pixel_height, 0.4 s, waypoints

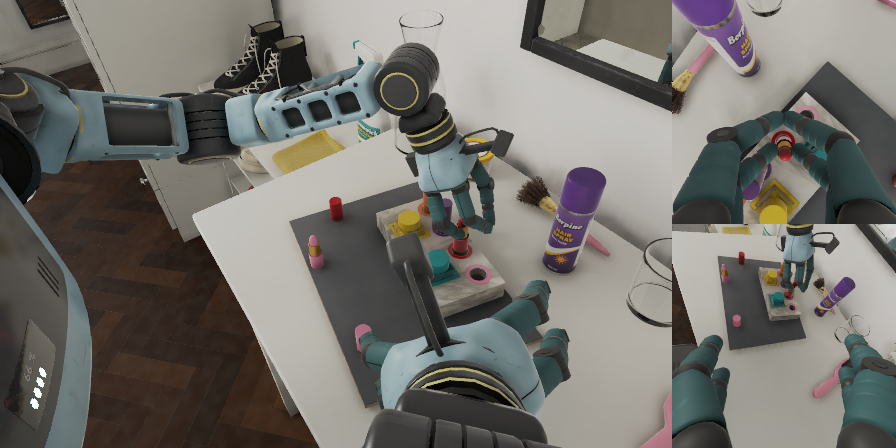R 60 321 199, 17 66 73, 95 -32 6, 112, tips 19 -66 131, 19 66 131, -19 66 131, -19 -66 131. L 142 472 478, 39 90 -21, -48 0 -88, 0, tips 19 6 131, 19 -7 130, -19 -13 131, -19 15 131. Camera 572, -7 69 72, 99 10 0

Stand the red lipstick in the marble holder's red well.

R458341252500500500500 L473226092501500501500t500498499i500503498m500506498r500494498
